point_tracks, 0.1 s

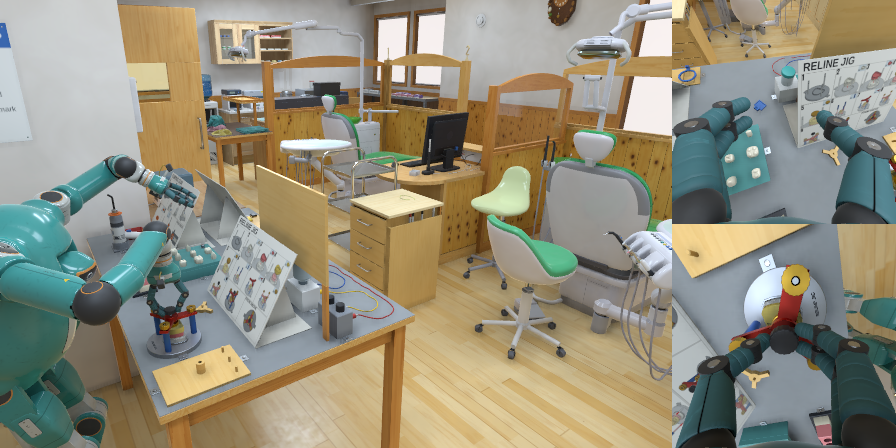R -484 246 1335, 3 94 35, -95 13 -27, 25, tips 0 -23 146, 12 20 146, -12 20 146. L -517 -80 1627, 80 47 36, 25 29 -92, 73, tips 0 46 145, 12 -45 147, -12 -44 147. Base. Camera 801, -1 -94 -35
0: (162.1, 270.6, 1.293)
1: (176.8, 306.4, 1.341)
2: (160.4, 309.1, 1.329)
3: (0.000, -0.023, 0.146)
4: (0.012, 0.020, 0.146)
5: (-0.012, 0.020, 0.146)
10: (157.1, 183.5, 1.584)
11: (188.5, 203.6, 1.585)
12: (189.7, 197.3, 1.670)
13: (0.000, 0.046, 0.145)
14: (0.012, -0.045, 0.147)
15: (-0.012, -0.044, 0.147)
base: (0.000, 0.000, 0.000)

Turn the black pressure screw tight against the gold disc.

0: (162.0, 270.7, 1.293)
1: (172.9, 308.2, 1.332)
2: (163.8, 307.6, 1.336)
3: (0.000, -0.009, 0.141)
4: (0.012, 0.012, 0.143)
5: (-0.012, 0.011, 0.143)
10: (157.0, 183.4, 1.584)
11: (188.5, 203.6, 1.584)
12: (189.6, 197.3, 1.670)
